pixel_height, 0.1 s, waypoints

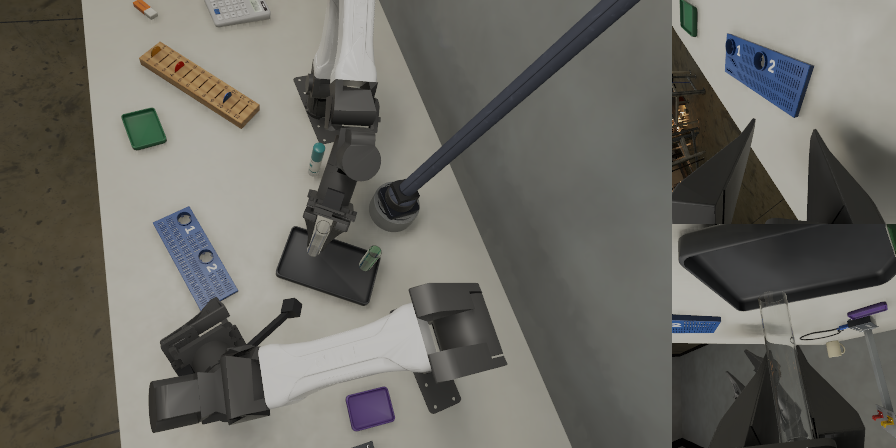R 94 713 287, -22 62 -76, 96 1 -27, 24. L -60 725 154, -39 72 58, 42 69 -58, 53. Camera 807, 16 90 41, 98 -18 0

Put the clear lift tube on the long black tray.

R316244091500500500491 L221314081500500500499
